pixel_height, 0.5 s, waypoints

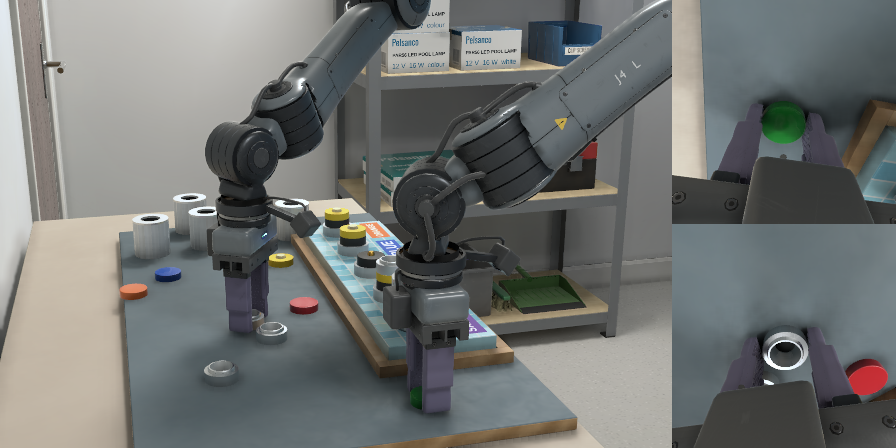R -115 445 1087, 0 100 0, 30 0 95, 41. L 93 445 877, 0 100 0, -24 1 97, 37. Base. Camera 474, 0 29 96, 100 1 0

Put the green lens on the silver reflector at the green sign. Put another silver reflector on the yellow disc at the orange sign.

R253301040500500500488 L427373047500500500491 B500500500
